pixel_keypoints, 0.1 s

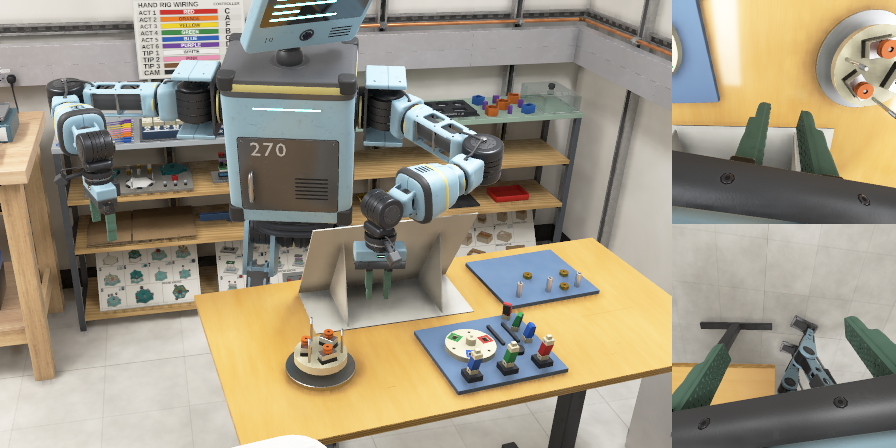R -567 5 1851, -3 89 45, -55 -39 74, 110. L 93 154 1702, -2 90 44, -100 1 -7, 27. Base. Camera 1074, 2 -89 -45

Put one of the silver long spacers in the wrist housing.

R264434500 L569515504555586504575586504 B500500500
